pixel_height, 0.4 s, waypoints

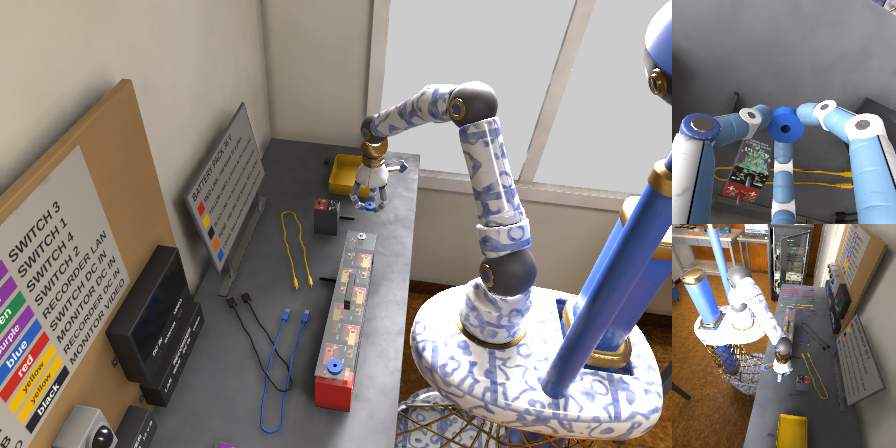R 115 953 1129, 1 100 1, -26 1 -97, 25, tips 0 -19 145, 18 10 146, -18 10 146. Base. Camera 1075, 1 67 74, 100 -2 0

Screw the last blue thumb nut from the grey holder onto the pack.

R366205181498441500485t500511495i486492493m514492493
